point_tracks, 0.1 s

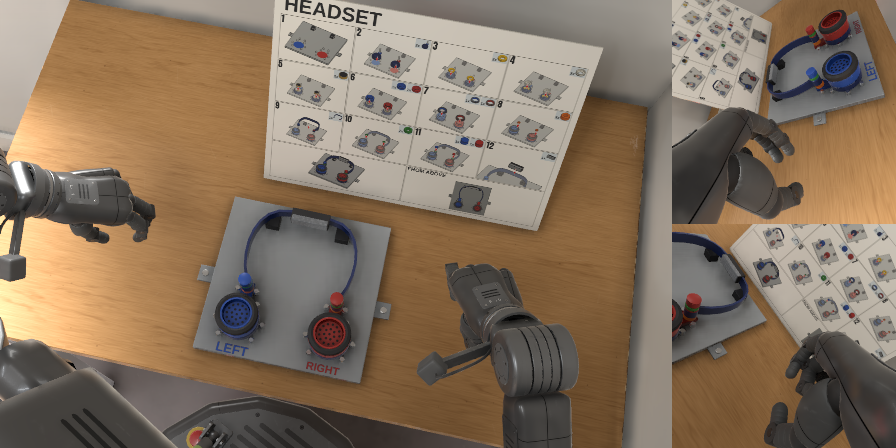R 162 117 1008, -1 36 93, -23 -91 35, 17, tips 17 24 106, 17 69 108, 6 43 74, -10 41 66, -22 39 59. L -293 12 1046, 0 35 94, -98 20 -8, 30, tips 15 -24 124, 24 -69 126, 6 -69 125, -10 -40 66, -22 -39 59. Base. Camera 1083, 1 -36 -93
0: (476.1, 286.9, 0.896)
1: (463.4, 326.2, 1.001)
2: (455.4, 299.4, 1.014)
3: (0.017, 0.024, 0.106)
4: (0.017, 0.069, 0.108)
5: (0.006, 0.043, 0.074)
6: (-0.010, 0.041, 0.066)
7: (-0.022, 0.039, 0.059)
10: (92.6, 198.4, 0.934)
11: (100.1, 236.0, 1.044)
12: (137.1, 228.5, 1.048)
13: (0.015, -0.024, 0.124)
14: (0.024, -0.069, 0.126)
15: (0.006, -0.069, 0.125)
16: (-0.010, -0.040, 0.066)
17: (-0.022, -0.039, 0.059)
base: (0.000, 0.000, 0.000)

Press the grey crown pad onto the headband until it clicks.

0: (476.2, 286.5, 0.896)
1: (463.5, 326.1, 1.002)
2: (455.4, 299.2, 1.015)
4: (0.017, 0.070, 0.107)
10: (73.5, 200.4, 0.931)
11: (82.7, 240.7, 1.040)
12: (118.9, 227.3, 1.047)
13: (0.015, -0.023, 0.124)
14: (0.024, -0.070, 0.125)
15: (0.006, -0.068, 0.125)
16: (-0.010, -0.040, 0.065)
